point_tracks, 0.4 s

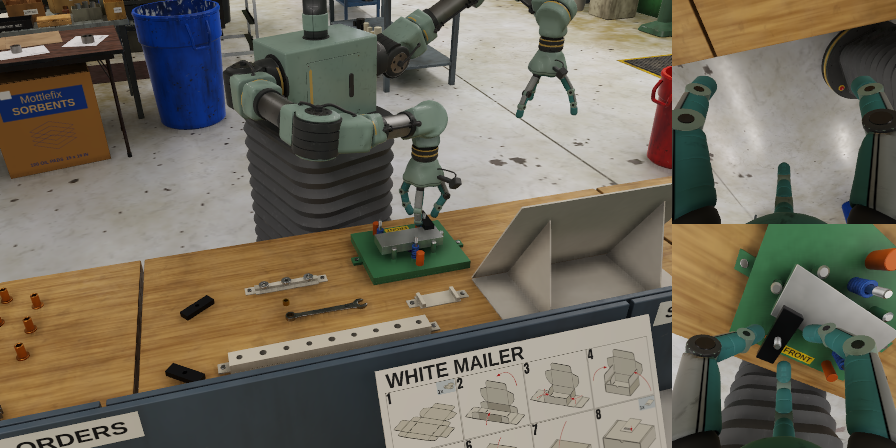R 204 -24 1402, 3 85 52, -97 14 -19, 48, tips 0 -32 146, 27 16 147, -28 16 147. L 544 -312 1554, 3 85 52, -83 31 -46, 142, tips 0 82 147, 71 -41 147, -71 -41 147. Base. Camera 788, -3 -86 -52
0: (422.8, 167.8, 1.340)
1: (433.5, 211.2, 1.408)
2: (406.8, 215.1, 1.396)
3: (0.000, -0.032, 0.146)
4: (0.027, 0.016, 0.147)
5: (-0.028, 0.016, 0.147)
10: (547.5, 59.9, 1.491)
11: (519.3, 111.9, 1.516)
12: (560.2, 98.8, 1.591)
13: (0.000, 0.082, 0.147)
14: (0.071, -0.041, 0.147)
15: (-0.071, -0.041, 0.147)
base: (0.000, 0.000, 0.000)

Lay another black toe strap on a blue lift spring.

0: (411.7, 159.5, 1.315)
1: (423.4, 204.4, 1.382)
2: (395.6, 207.7, 1.372)
3: (0.000, -0.033, 0.146)
4: (0.027, 0.016, 0.146)
5: (-0.027, 0.016, 0.146)
10: (547.4, 59.9, 1.491)
11: (519.2, 112.0, 1.516)
12: (560.2, 98.7, 1.591)
